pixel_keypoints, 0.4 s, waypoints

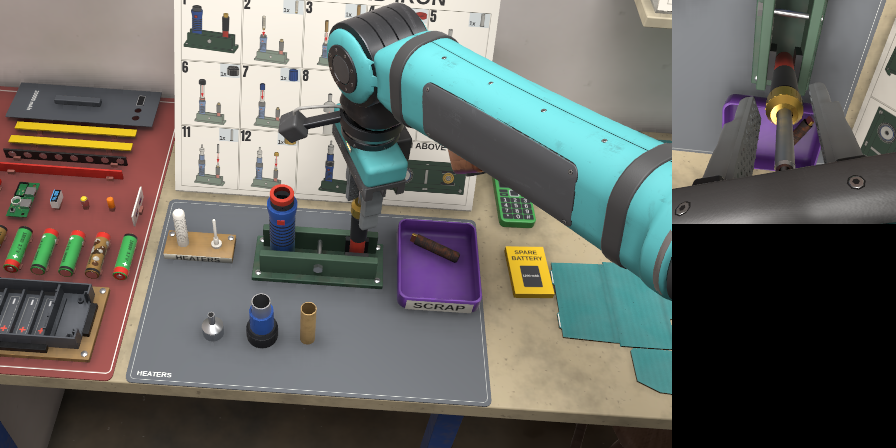R 31 -23 917, -5 64 77, -32 -74 59, 37. Camera 814, 5 -64 -77

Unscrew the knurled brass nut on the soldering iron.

R533361501513492502537448500
